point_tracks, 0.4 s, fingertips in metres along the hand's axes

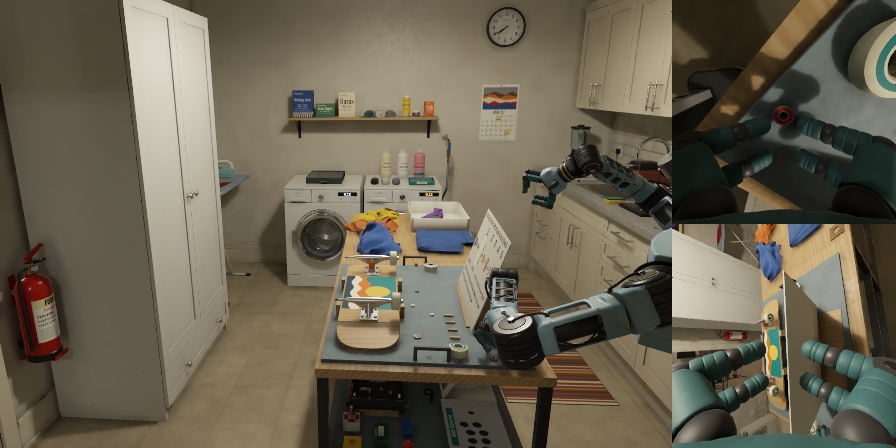R 618 -90 1615, -56 45 69, 67 74 7, 30, tips 19 -23 109, 19 23 109, -19 23 109, -19 -23 109. L 447 363 1376, 1 96 27, -64 -20 74, 22, tips 19 19 109, 19 -19 109, -19 -19 109, -19 19 109. Base. Camera 738, -1 -96 -26
0: (557.9, 176.2, 1.532)
1: (520.6, 189.5, 1.613)
2: (530.5, 201.0, 1.617)
3 thumb: (0.019, -0.023, 0.109)
4 index: (0.019, 0.023, 0.109)
5 middle: (-0.019, 0.023, 0.109)
6 ring: (-0.019, -0.023, 0.109)
10: (499.9, 314.4, 1.344)
11: (490.0, 351.2, 1.391)
12: (503.4, 357.2, 1.360)
13 thumb: (0.019, 0.019, 0.109)
14 index: (0.019, -0.019, 0.109)
15 middle: (-0.019, -0.019, 0.109)
16 ring: (-0.019, 0.019, 0.109)
base: (0.000, 0.000, 0.000)

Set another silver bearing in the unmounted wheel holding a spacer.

0: (557.9, 176.2, 1.532)
1: (520.6, 189.5, 1.613)
2: (530.6, 201.0, 1.617)
3 thumb: (0.019, -0.023, 0.108)
5 middle: (-0.019, 0.023, 0.110)
10: (500.0, 318.4, 1.346)
11: (490.1, 355.0, 1.394)
12: (503.4, 361.0, 1.362)
14 index: (0.019, -0.019, 0.110)
